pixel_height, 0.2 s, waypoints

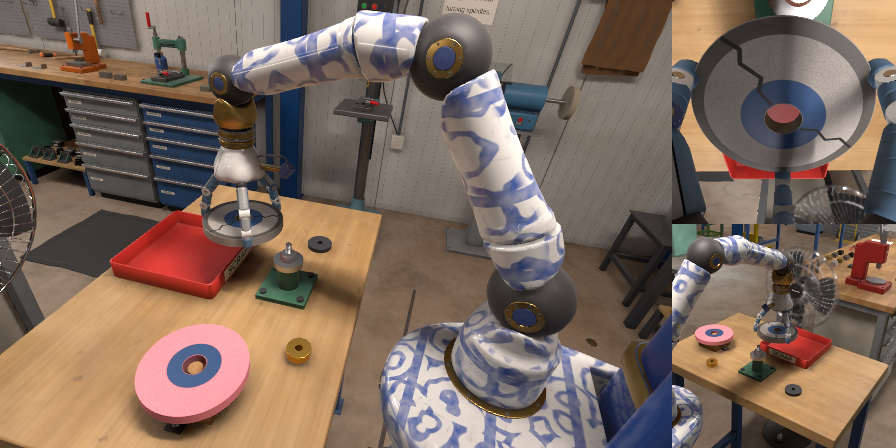R -149 366 597, 1 100 0, -69 1 -72, 142, tips 0 -80 146, 69 38 146, -69 38 147. Base. Camera 503, 4 52 85, 100 -8 0

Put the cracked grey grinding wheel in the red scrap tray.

R205221107500500501486t500525505i459479504m541479504 B500500500
